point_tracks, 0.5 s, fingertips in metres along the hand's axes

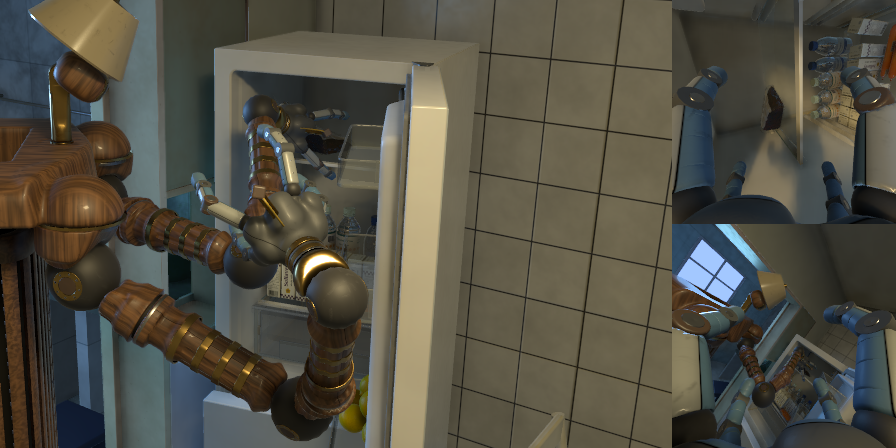R -130 -64 1384, -47 -57 67, 83 -2 56, 150, tips 0 -85 179, 85 0 179, 0 85 179, -85 0 179. L -67 -213 2319, 37 14 92, 49 81 -32, 195, tips 0 110 179, 110 0 179, 0 -110 179, -110 0 179. Camera 2267, 4 -96 -29
0: (283.6, 226.4, 1.303)
1: (199.4, 181.1, 1.337)
2: (297.5, 181.5, 1.431)
3 thumb: (0.000, -0.085, 0.179)
4 index: (0.085, 0.000, 0.179)
5 middle: (0.000, 0.085, 0.179)
6 ring: (-0.085, 0.000, 0.179)
10: (289.3, 128.7, 2.209)
11: (329.1, 173.2, 2.284)
12: (288.9, 107.6, 2.354)
13 thumb: (0.000, 0.110, 0.179)
14 index: (0.110, 0.000, 0.179)
15 middle: (0.000, -0.110, 0.179)
16 ring: (-0.110, 0.000, 0.179)

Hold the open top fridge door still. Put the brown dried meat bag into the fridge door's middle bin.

0: (338.2, 245.8, 1.349)
1: (278.0, 182.5, 1.408)
2: (371.6, 213.4, 1.476)
3 thumb: (0.000, -0.084, 0.179)
5 middle: (0.000, 0.084, 0.179)
6 ring: (-0.084, 0.000, 0.179)
10: (288.8, 119.2, 2.257)
11: (330.9, 157.1, 2.342)
12: (287.4, 92.5, 2.393)
